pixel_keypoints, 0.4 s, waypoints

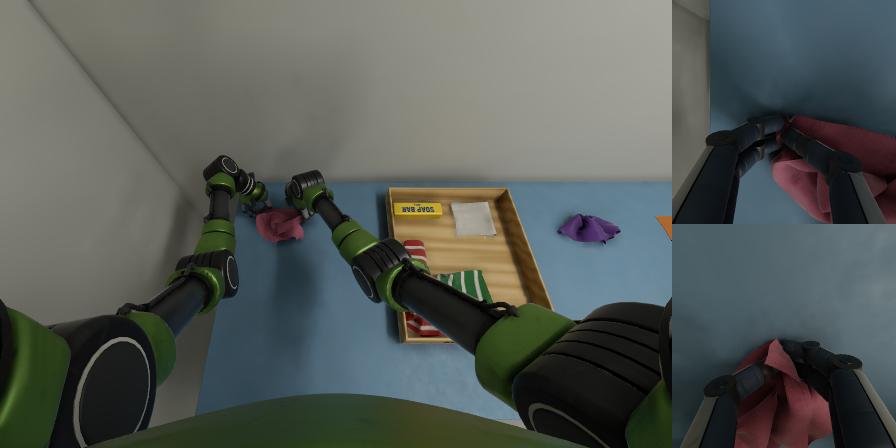R -117 -33 999, 4 52 85, 69 60 -40, 0, tips 0 -6 142, 12 7 144, -12 7 144. L -275 -41 1003, -8 50 86, 99 -7 14, 0, tips 0 5 143, 12 -9 145, -12 -8 145. Base. Head 0 60. Camera 866, 0 -49 -87

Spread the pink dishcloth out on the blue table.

R460453506465482504468487504t500504499i500495499m500495499 L417453504425482503420483503t500498499i500505499m500504498 B500500500 E500500
